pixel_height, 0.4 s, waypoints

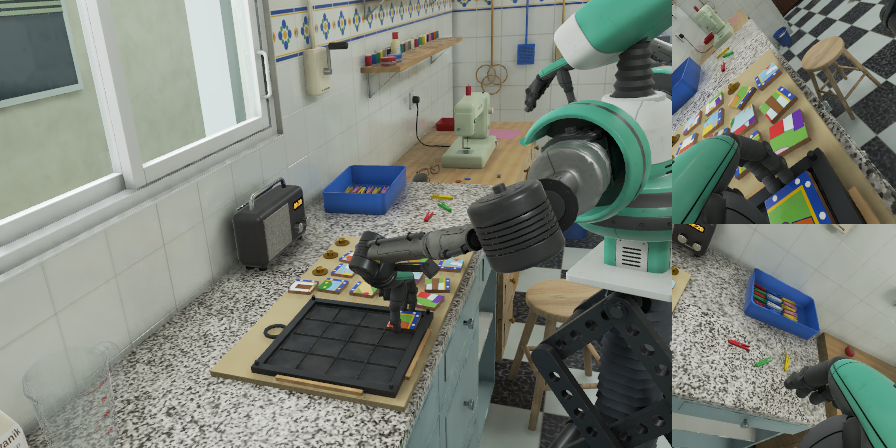R 506 306 1484, 0 100 0, -73 0 68, 96, tips 15 -12 123, 21 106 124, 4 106 125, -13 107 122, -28 104 102. L 83 601 1042, 3 100 9, -39 9 -92, 54, tips 15 -12 124, 24 -81 125, 7 -81 125, -10 -42 58, -22 -42 52. Base. Camera 638, -3 36 93, 100 8 0

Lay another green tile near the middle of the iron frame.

R550107332t500500500 L401315037500500500509t500504500i500495500m500496500r501503503l500502505 B500500500
